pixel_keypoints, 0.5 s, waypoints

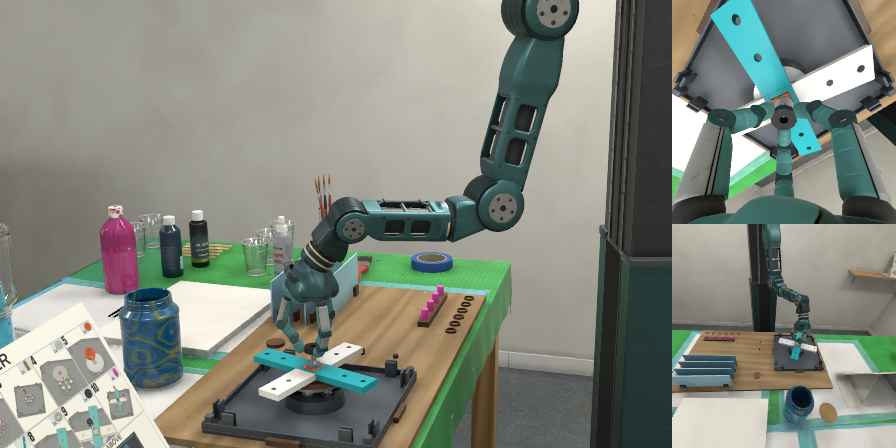R -41 217 1625, 3 97 26, 100 -1 -7, 26, tips 0 -22 152, 18 11 152, -18 11 152. Base. Camera 753, -3 -97 -25

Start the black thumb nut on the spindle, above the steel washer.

R474586502467681501485681502t500510496i486493493m514492493 B500500500
